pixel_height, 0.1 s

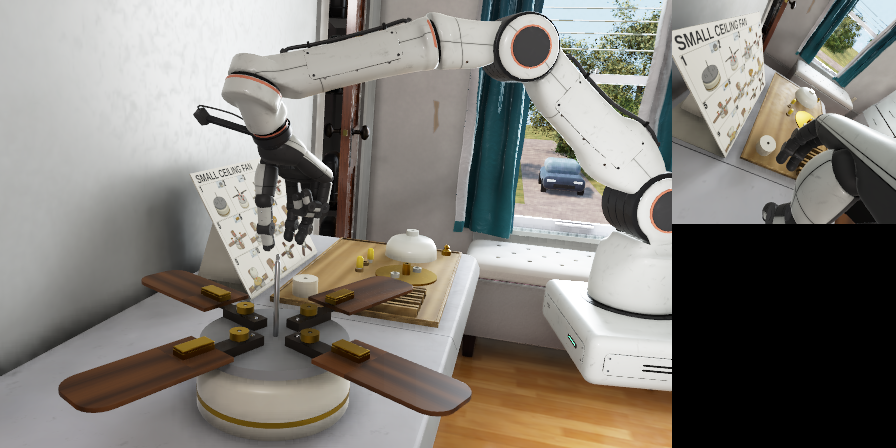R -83 268 1037, -2 100 -3, 48 4 88, 61, tips 21 25 176, 33 108 178, 9 108 178, -14 57 93, -30 55 84. Base. Camera 432, 1 23 97, 100 -5 0

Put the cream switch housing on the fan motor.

R292236145501527497500t500500500r500500500l500500500
